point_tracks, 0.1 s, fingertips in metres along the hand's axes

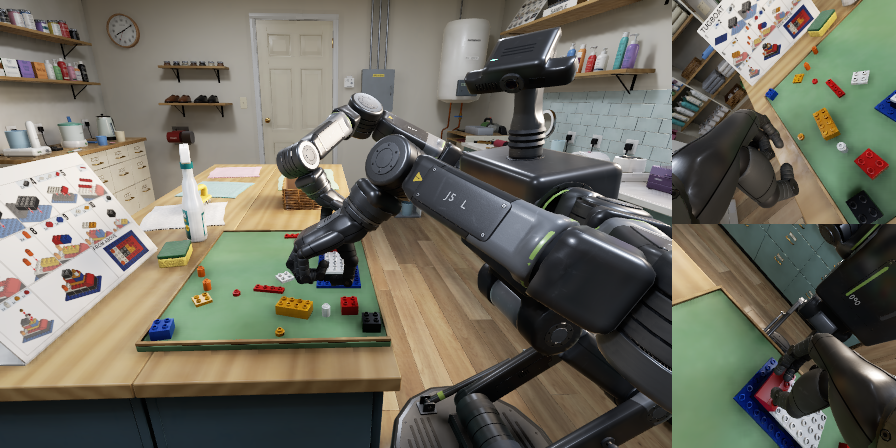R 4 38 814, -6 94 34, 96 -4 28, 15, tips 16 31 124, 24 62 125, 6 61 123, -10 41 66, -21 39 60. L -22 99 523, -2 93 36, 99 7 -11, 12, tips 17 -27 106, 17 -66 107, 6 -43 74, -10 -40 66, -22 -39 59. Base. Camera 392, 1 -94 -35
0: (339.8, 190.7, 0.774)
1: (329.8, 238.7, 0.809)
2: (343.5, 238.0, 0.819)
3 thumb: (0.016, 0.031, 0.124)
4 index: (0.024, 0.062, 0.125)
5 middle: (0.006, 0.061, 0.123)
6 ring: (-0.010, 0.041, 0.066)
7 little: (-0.021, 0.039, 0.060)
10: (321.3, 214.0, 0.481)
11: (330.9, 286.8, 0.521)
12: (310.8, 285.0, 0.525)
13 thumb: (0.017, -0.027, 0.106)
14 index: (0.017, -0.066, 0.107)
15 middle: (0.006, -0.043, 0.074)
16 ring: (-0.010, -0.040, 0.066)
17 little: (-0.022, -0.039, 0.059)
base: (0.000, 0.000, 0.000)

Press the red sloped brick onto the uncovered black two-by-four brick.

0: (337.2, 197.8, 0.778)
1: (333.0, 245.0, 0.818)
2: (340.7, 244.1, 0.823)
3 thumb: (0.016, 0.038, 0.123)
4 index: (0.023, 0.059, 0.124)
5 middle: (0.006, 0.061, 0.124)
6 ring: (-0.010, 0.041, 0.064)
7 little: (-0.021, 0.039, 0.057)
10: (321.1, 213.5, 0.481)
11: (330.7, 286.3, 0.522)
12: (310.8, 284.6, 0.525)
17 little: (-0.021, -0.039, 0.059)
